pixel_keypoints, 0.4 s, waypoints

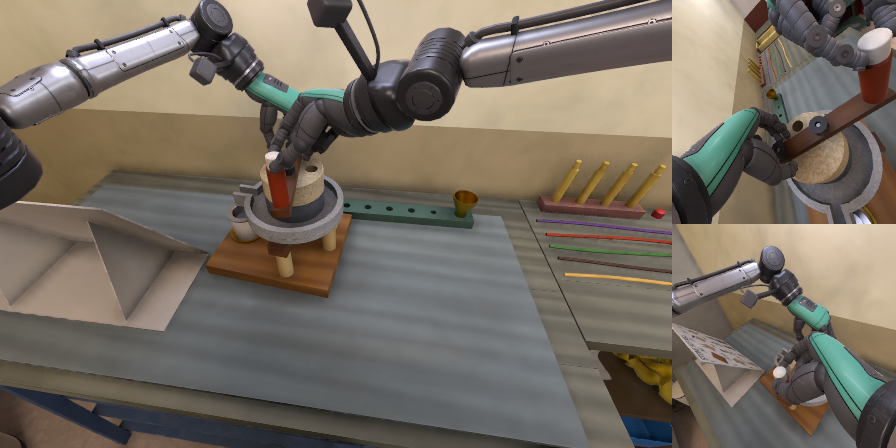R -80 -90 407, -68 61 40, -22 -69 69, 10, tips 16 29 124, 16 64 126, 6 45 63, -10 43 56, -22 42 51. L -81 -135 566, 2 72 69, -100 0 2, 37, tips 15 -21 124, 24 -73 125, 6 -74 125, -10 -40 66, -21 -39 59. Base. Head 8 38. Camera 537, -1 -73 -68

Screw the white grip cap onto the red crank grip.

R501279480440401471437376492t500491500i500510500m500498506r500499504l500498502 L447292500439391500472391500t500500500i500501500m500500500r500500499l500500500 E499500
